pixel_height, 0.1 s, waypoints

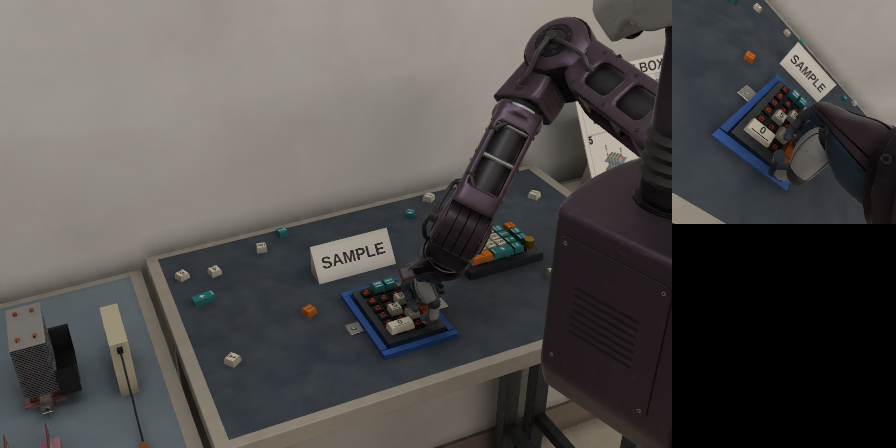R 92 730 925, 4 99 -12, -40 13 91, 8, tips 15 24 91, 15 52 88, 6 37 62, -8 34 55, -18 33 50. Base. Camera 758, -2 52 85, 100 4 0

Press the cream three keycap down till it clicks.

R421311040500500498502t500500500i498506506m500500500r500500499l500500499 B500500500
